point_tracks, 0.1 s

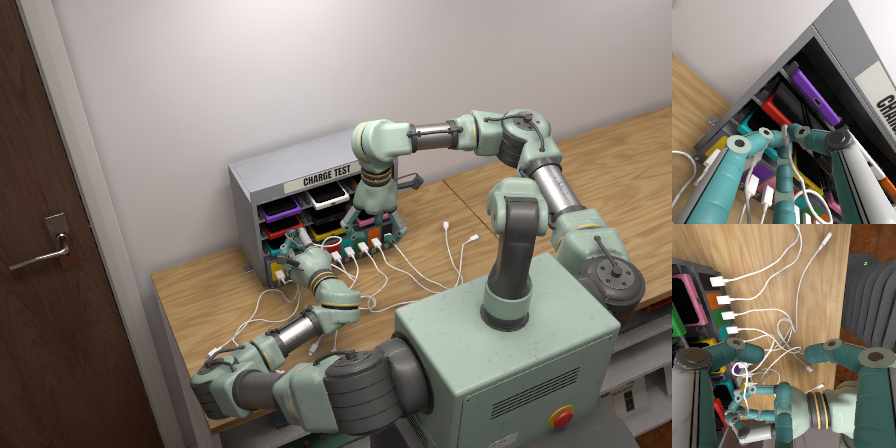R 84 23 1570, 3 75 66, -19 65 -74, 48, tips 0 -32 132, 28 16 133, -27 16 132. L -98 34 1637, -45 -53 72, 14 -83 -53, 1, tips 0 12 145, 1 -6 142, -8 -4 146. Base. Camera 1253, -3 -75 -66
0: (375.1, 189.1, 1.491)
1: (377.3, 223.5, 1.594)
2: (372.4, 244.8, 1.545)
3: (0.000, -0.032, 0.132)
4: (0.028, 0.016, 0.133)
5: (-0.027, 0.016, 0.132)
10: (313.6, 270.5, 1.551)
11: (290.7, 234.7, 1.631)
12: (289.7, 242.7, 1.643)
13: (0.000, 0.012, 0.145)
14: (0.001, -0.006, 0.142)
15: (-0.008, -0.004, 0.146)
base: (0.000, 0.000, 0.000)

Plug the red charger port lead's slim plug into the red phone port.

0: (374.6, 189.0, 1.493)
1: (376.9, 223.3, 1.596)
2: (372.0, 244.8, 1.546)
4: (0.027, 0.016, 0.133)
5: (-0.028, 0.016, 0.132)
10: (309.3, 264.8, 1.564)
11: (287.6, 221.0, 1.632)
12: (284.5, 246.1, 1.668)
13: (0.000, -0.023, 0.118)
14: (-0.031, 0.018, 0.104)
15: (0.032, 0.019, 0.101)
